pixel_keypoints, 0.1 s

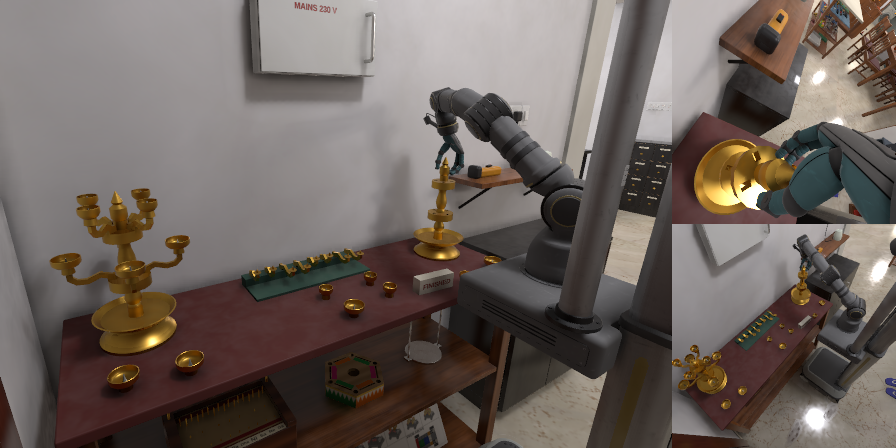R 355 -179 1268, -34 91 25, 93 28 26, 40, tips 13 13 105, 20 66 105, 5 66 105. Base. Camera 523, 1 -95 -32

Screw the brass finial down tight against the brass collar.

R618362516603413486612420514t500500500m500500500 B500500500
